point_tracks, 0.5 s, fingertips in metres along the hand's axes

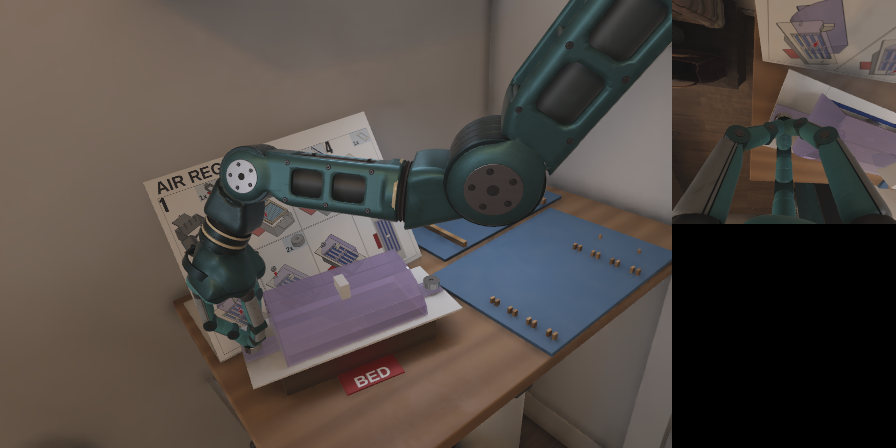R -121 155 655, 18 85 50, 96 -26 10, 0, tips 0 -6 151, 5 3 152, -6 3 152. Base. Camera 525, -12 -86 -49
0: (223.1, 265.0, 0.595)
1: (241.6, 335.9, 0.654)
2: (255.6, 331.8, 0.656)
3 thumb: (0.000, -0.006, 0.151)
4 index: (0.005, 0.003, 0.152)
5 middle: (-0.006, 0.003, 0.152)
base: (0.000, 0.000, 0.000)

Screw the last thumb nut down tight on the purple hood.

0: (222.2, 262.1, 0.592)
1: (238.7, 337.0, 0.646)
2: (256.4, 325.8, 0.659)
3 thumb: (0.000, 0.011, 0.140)
4 index: (-0.018, -0.011, 0.133)
5 middle: (0.018, -0.011, 0.133)
